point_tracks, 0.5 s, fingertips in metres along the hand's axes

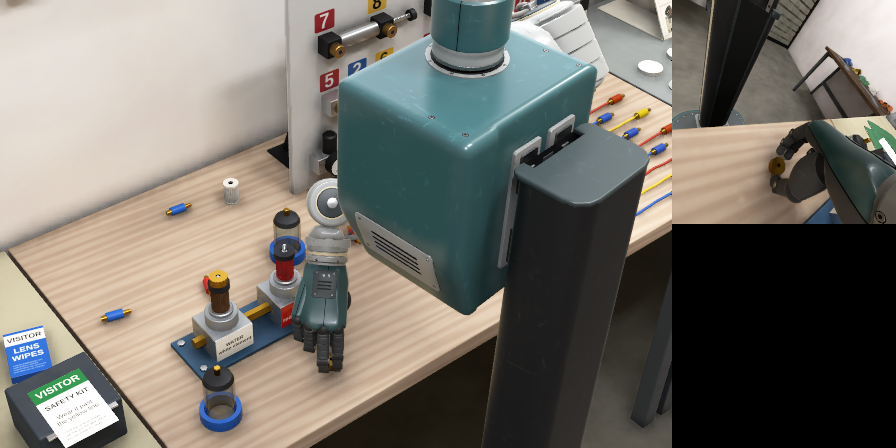R -4 187 1533, 0 78 63, -11 62 -77, 30, tips 15 24 124, 24 69 126, 6 69 125, -10 41 66, -22 39 59. Base. Camera 1136, 1 -78 -63
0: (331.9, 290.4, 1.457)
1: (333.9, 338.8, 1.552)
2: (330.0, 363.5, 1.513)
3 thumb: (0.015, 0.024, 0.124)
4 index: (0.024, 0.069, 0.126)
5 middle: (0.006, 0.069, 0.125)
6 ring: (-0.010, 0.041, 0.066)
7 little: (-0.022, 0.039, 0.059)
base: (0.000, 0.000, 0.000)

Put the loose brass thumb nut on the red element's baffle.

0: (332.2, 297.6, 1.466)
1: (333.2, 351.3, 1.551)
2: (331.2, 363.8, 1.531)
3 thumb: (0.015, 0.033, 0.123)
4 index: (0.023, 0.058, 0.124)
5 middle: (0.006, 0.060, 0.123)
6 ring: (-0.010, 0.041, 0.064)
7 little: (-0.021, 0.039, 0.059)
